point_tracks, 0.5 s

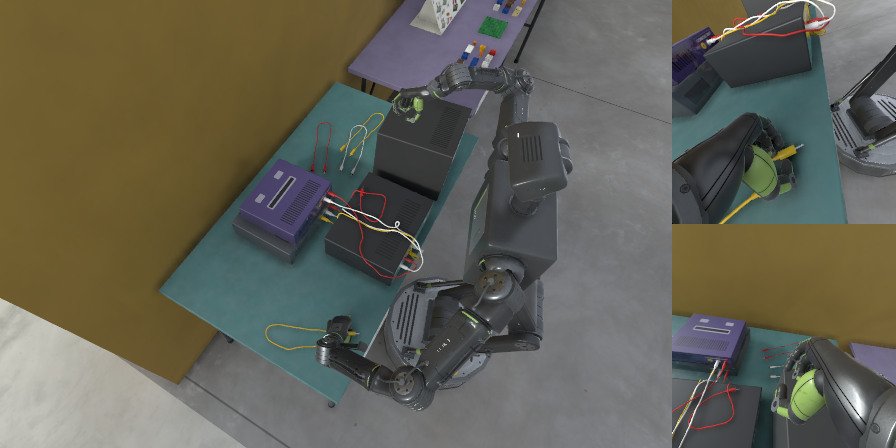R 221 -351 1343, -29 72 63, -70 -61 37, 11, tips 17 29 106, 17 66 108, 6 44 74, -10 40 66, -21 39 59. L 48 380 1395, 27 50 82, -6 86 -50, 11, tips 17 -29 107, 18 -66 108, 7 -44 74, -10 -40 66, -21 -39 59. Base. Camera 1391, 0 -51 -86
0: (416.4, 83.8, 1.268)
1: (404.8, 120.0, 1.338)
2: (397.7, 115.3, 1.349)
3: (0.017, 0.029, 0.106)
4: (0.017, 0.066, 0.108)
5: (0.006, 0.044, 0.074)
6: (-0.010, 0.040, 0.066)
7: (-0.021, 0.039, 0.059)
10: (339.7, 322.6, 1.296)
11: (348.7, 337.3, 1.387)
12: (349.1, 328.3, 1.403)
13: (0.017, -0.029, 0.107)
14: (0.018, -0.066, 0.108)
15: (0.007, -0.044, 0.074)
16: (-0.010, -0.040, 0.066)
17: (-0.021, -0.039, 0.059)
base: (0.000, 0.000, 0.000)

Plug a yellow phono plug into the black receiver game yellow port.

0: (416.4, 83.7, 1.268)
1: (404.8, 120.0, 1.338)
2: (397.7, 115.2, 1.349)
10: (339.7, 322.8, 1.300)
11: (348.6, 337.5, 1.391)
12: (349.0, 328.5, 1.406)
13: (0.017, -0.028, 0.107)
14: (0.018, -0.067, 0.108)
15: (0.007, -0.044, 0.073)
16: (-0.010, -0.041, 0.066)
17: (-0.021, -0.039, 0.058)
